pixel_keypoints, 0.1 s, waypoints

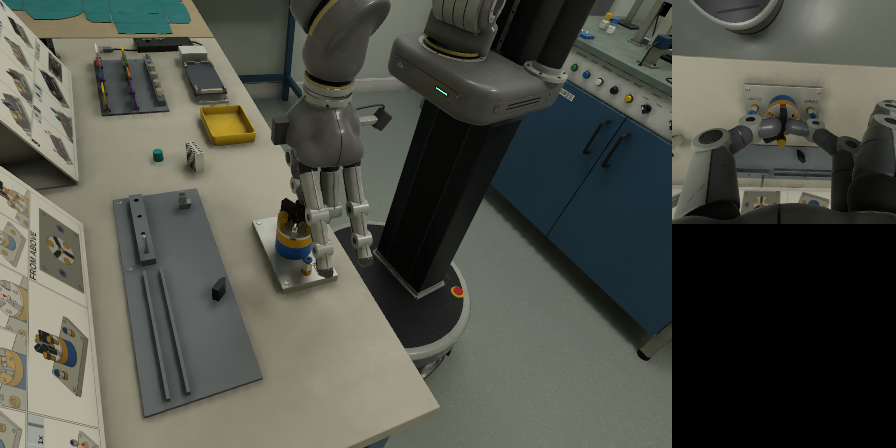R -39 -24 640, -16 73 66, 41 66 -63, 4, tips 0 -16 159, 30 120 161, 0 12 161, -30 124 157. Base. Camera 1357, 16 -73 -66

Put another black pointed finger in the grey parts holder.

R483368498471467496476479500t500501497i500502498m500495496r500496504 B500500500
